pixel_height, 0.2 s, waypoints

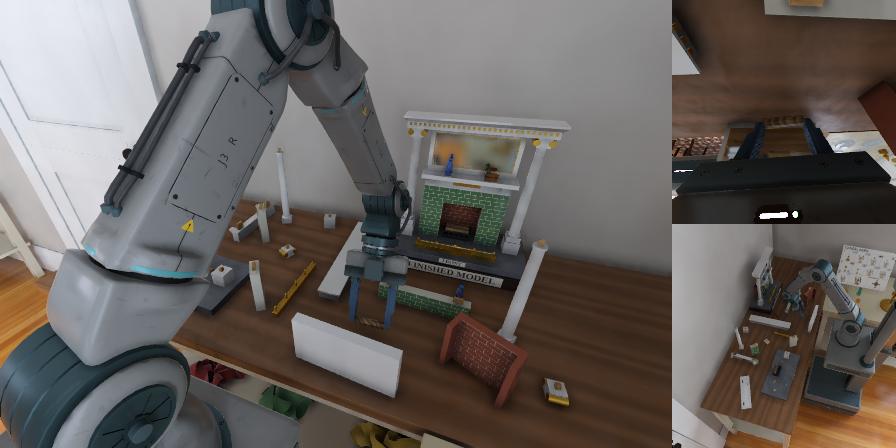R 57 464 424, -14 86 -49, 96 -1 -28, 55. Base. Camera 525, -1 52 85, 100 2 0

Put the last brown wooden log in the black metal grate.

R347297092500502500490 B500500500
